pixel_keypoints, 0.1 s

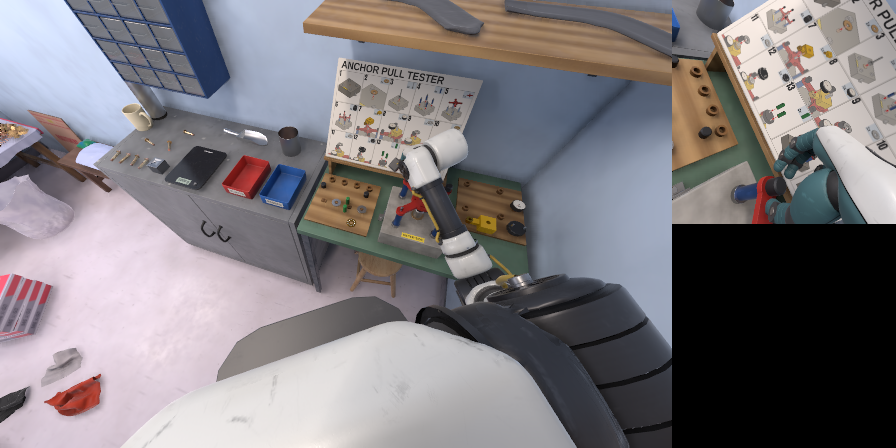R 227 -148 727, 16 48 86, -20 -84 50, 30, tips 15 25 125, 24 69 126, 6 69 125, -10 41 63, -21 39 58. Base. Camera 1537, 0 -52 -85

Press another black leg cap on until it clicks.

R581376481577432483572414484t500499500i500500500m500501500r500500501l500500501 B500500500
